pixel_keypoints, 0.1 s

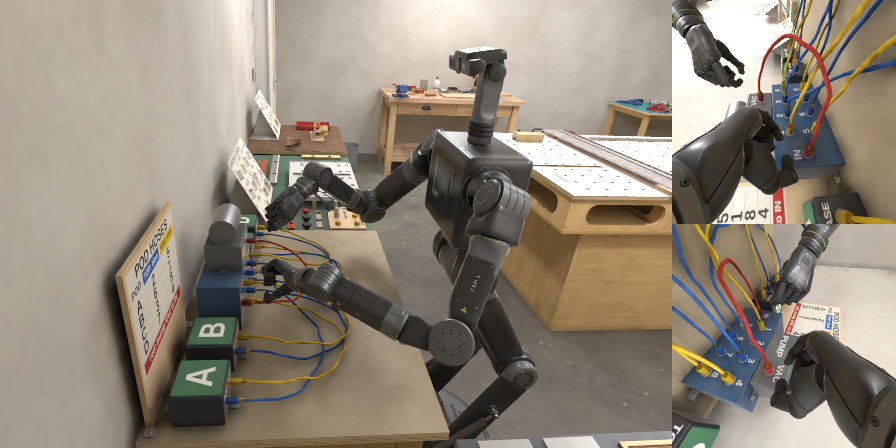R -205 6 1291, -83 52 23, 2 44 -90, 12, tips 18 28 106, 17 66 108, 7 44 73, -10 40 64, -21 40 58. L -194 175 1149, -84 48 25, 12 61 -78, 13, tips 18 -27 106, 17 -67 108, 6 -44 73, -10 -41 64, -22 -40 58. Base. Camera 784, 5 -90 -43

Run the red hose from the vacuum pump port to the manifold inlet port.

R475461521447487534444495529t500500500i500500500m500500500r500500500l500500502 L478555481443604467440588473t499500500i500500500m500500500r500500501l500500501 B500500500
